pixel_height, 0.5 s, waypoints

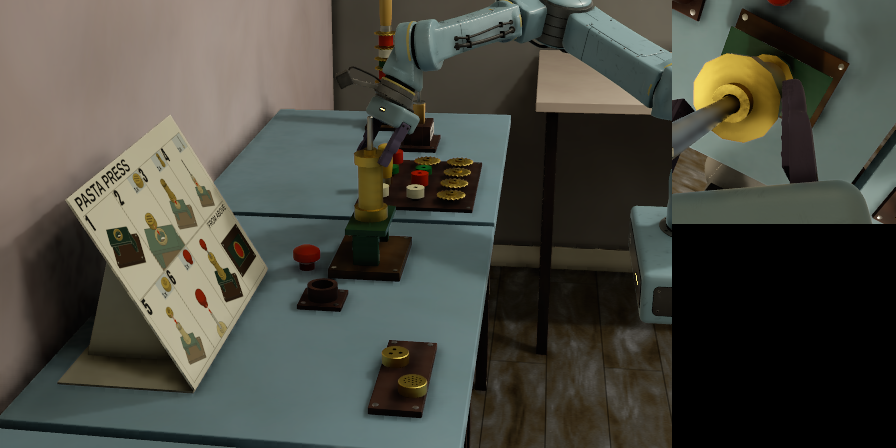R 39 533 1821, -49 84 -24, -44 0 90, 64. Camera 727, -1 34 94, 100 2 0

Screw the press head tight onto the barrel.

R364148193500490500480
